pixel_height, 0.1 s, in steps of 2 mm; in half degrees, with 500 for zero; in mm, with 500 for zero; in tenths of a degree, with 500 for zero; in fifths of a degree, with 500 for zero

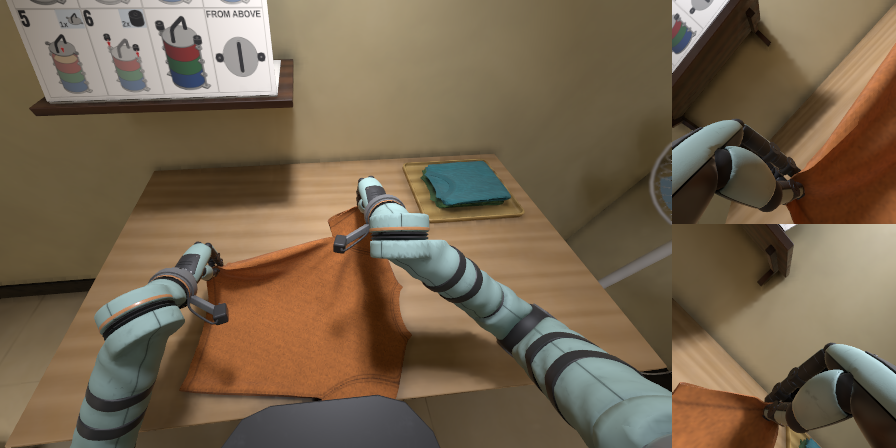R 60 383 366, -4 88 47, -8 -47 88, 0, tips 14 33 105, 18 41 105, 4 40 106. L -236 455 256, -3 94 34, 8 34 -94, 0, tips 12 -31 105, 19 -43 106, 2 -41 106. Base. Head -5 42. Camera 1334, 1 78 63, 100 -1 0

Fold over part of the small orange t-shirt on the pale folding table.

R360201470498500500500t500512496i499494498m500495497 L218262436497500500500t503479491i497516493m502508496 B500500500
